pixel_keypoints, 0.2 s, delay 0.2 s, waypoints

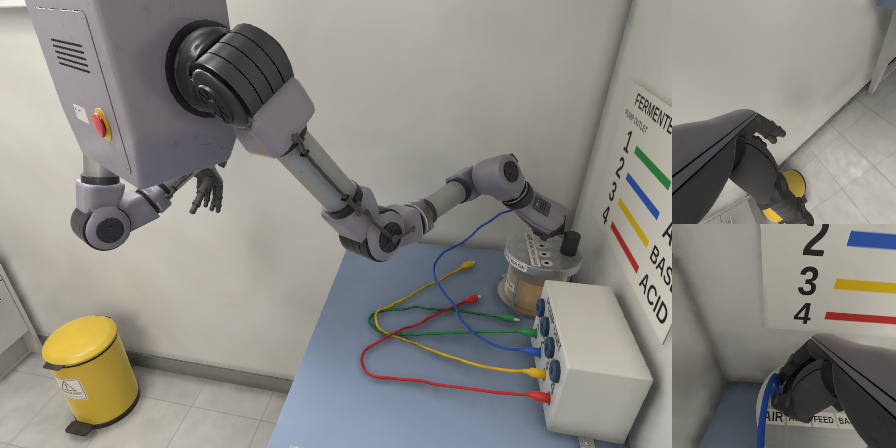R 478 10 1023, 26 51 82, 88 23 -42, 7, tips 15 33 124, 21 57 126, 5 53 125, -12 43 56, -28 40 51. L -360 -42 1212, -29 95 15, -22 8 -97, 96, tips 15 12 123, 26 -105 124, 5 -106 125, -16 -106 122, -40 -102 103. Base. Camera 713, -4 -86 -50

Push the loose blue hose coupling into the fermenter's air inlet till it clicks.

R709468506698509504706512507t504527489i498481492m500492496r500499500l500499501 L380413499358477500379474500 B500500500
